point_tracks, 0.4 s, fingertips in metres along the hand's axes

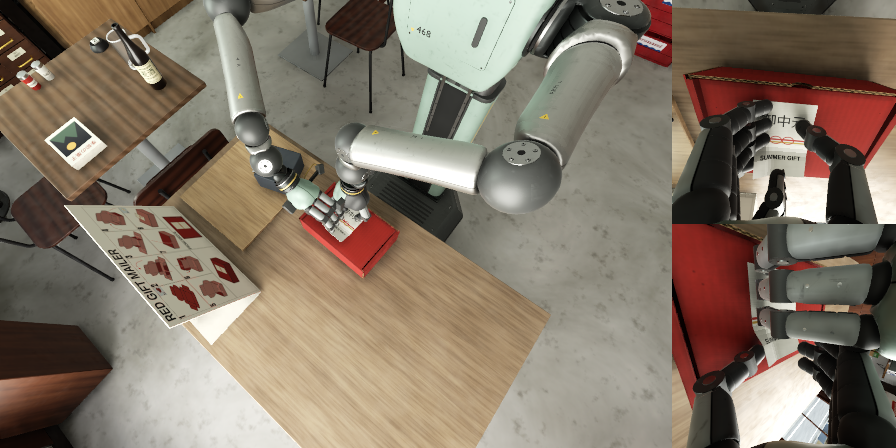R -18 -9 847, 63 61 48, 55 8 -83, 37, tips 0 -31 144, 23 24 147, 0 24 147, -23 24 147. L 43 -34 874, 3 38 92, 75 60 -27, 27, tips 0 23 145, 23 -22 147, 0 -22 147, -23 -24 147. Base. Camera 894, -6 -36 -93
0: (298.3, 190.9, 0.790)
1: (323.2, 219.0, 0.871)
2: (334.2, 220.5, 0.824)
3 thumb: (0.000, -0.031, 0.144)
4 index: (0.023, 0.024, 0.147)
5 middle: (0.000, 0.024, 0.147)
6 ring: (-0.023, 0.024, 0.147)
10: (351.4, 190.4, 0.763)
11: (356.8, 215.8, 0.868)
12: (344.0, 205.9, 0.880)
13 thumb: (0.000, 0.023, 0.145)
14 index: (0.023, -0.022, 0.147)
15 middle: (0.000, -0.022, 0.147)
16 ring: (-0.023, -0.024, 0.147)
base: (0.000, 0.000, 0.000)

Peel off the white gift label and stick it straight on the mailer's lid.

0: (292.2, 186.1, 0.793)
1: (318.0, 214.6, 0.872)
2: (327.9, 215.8, 0.828)
3 thumb: (0.000, -0.026, 0.145)
4 index: (0.023, 0.023, 0.147)
5 middle: (0.000, 0.023, 0.147)
6 ring: (-0.023, 0.023, 0.147)
10: (351.6, 191.7, 0.769)
11: (357.8, 216.8, 0.873)
12: (344.0, 206.2, 0.887)
13 thumb: (0.000, 0.026, 0.147)
base: (0.000, 0.000, -0.001)
